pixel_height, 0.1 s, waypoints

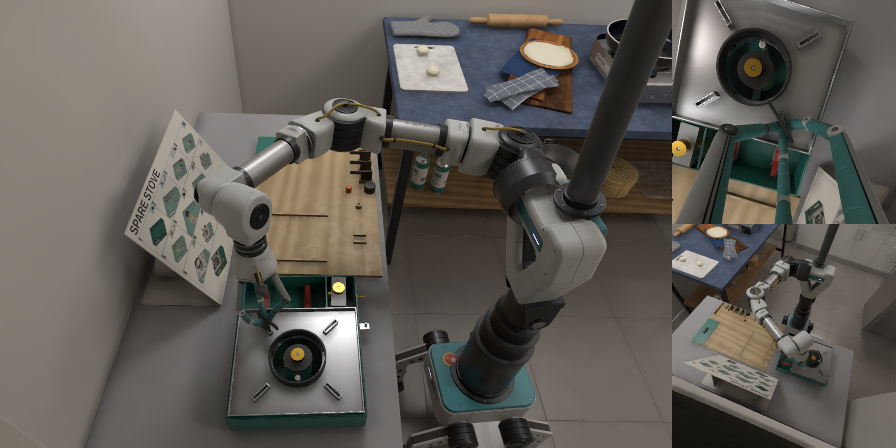R -121 864 493, 6 99 -16, -98 9 20, 0, tips 0 -6 198, 8 4 200, -4 1 199. Base. Camera 963, 3 75 66, 100 -4 0

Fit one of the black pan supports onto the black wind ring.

R264319096509500511509t500511495i481489491m516493493 B500500500
